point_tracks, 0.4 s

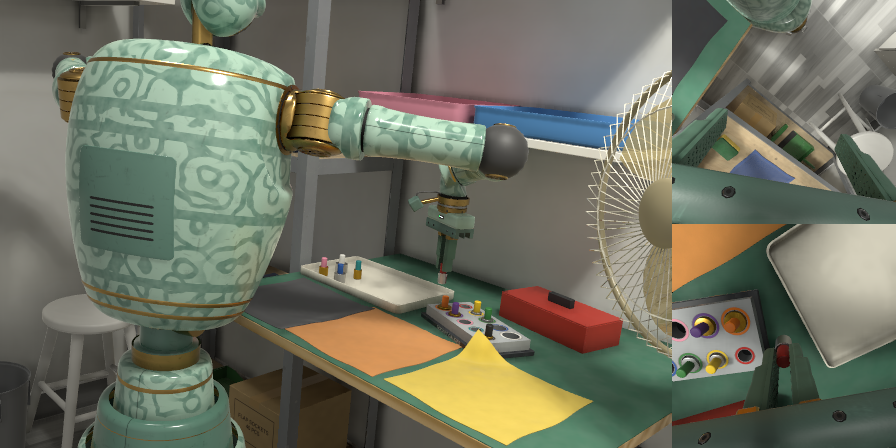R 234 88 1546, -10 97 23, -44 -25 86, 13. L -345 -113 1648, -8 97 22, -94 -15 30, 110. Base. Camera 519, 8 -97 -22
0: (450.6, 209.6, 1.518)
1: (447.5, 265.8, 1.532)
2: (438.9, 261.3, 1.560)
10: (187.3, 122.1, 1.622)
11: (160.9, 170.7, 1.668)
12: (210.5, 177.8, 1.629)
base: (0.000, 0.000, 0.000)

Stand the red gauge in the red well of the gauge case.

0: (472.7, 220.5, 1.478)
1: (467.7, 277.2, 1.497)
2: (462.6, 274.3, 1.515)
10: (187.2, 122.1, 1.622)
11: (160.9, 170.7, 1.668)
12: (210.4, 177.9, 1.629)
